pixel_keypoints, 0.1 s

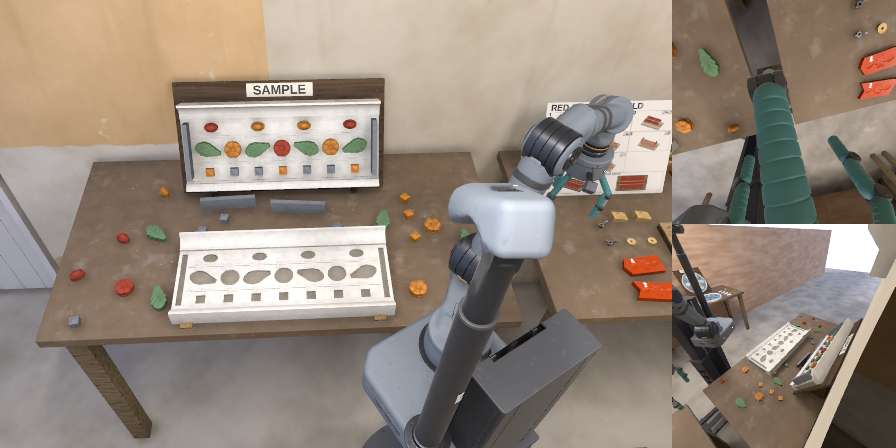R 581 -45 1414, -2 64 76, 85 -40 35, 128. Base. Camera 1314, 2 -64 -76

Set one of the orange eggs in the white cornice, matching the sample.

R741422501704489501744456501 B525546435
